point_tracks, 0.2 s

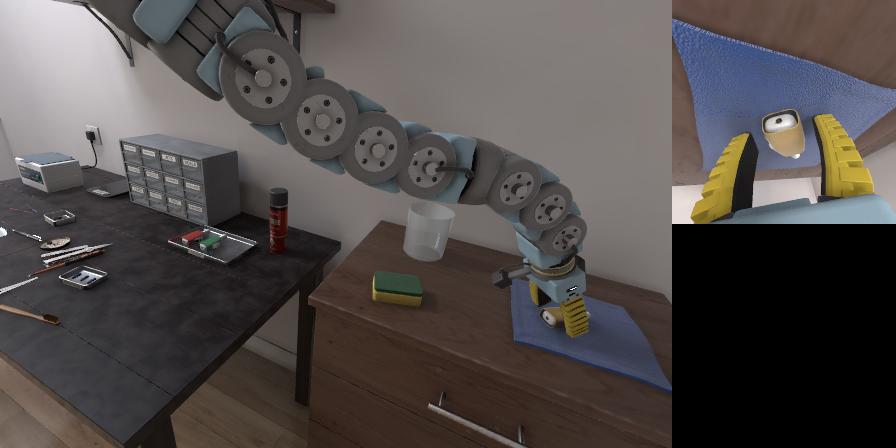R 421 172 611, 42 77 49, -17 -46 87, 63. Base. Camera 514, 8 -90 -42
0: (551.5, 269.8, 0.553)
1: (575.2, 330.4, 0.575)
2: (541.3, 299.6, 0.647)
base: (0.000, 0.000, 0.000)

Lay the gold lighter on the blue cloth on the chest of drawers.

0: (550.1, 260.0, 0.544)
1: (575.1, 321.7, 0.565)
2: (540.8, 291.8, 0.637)
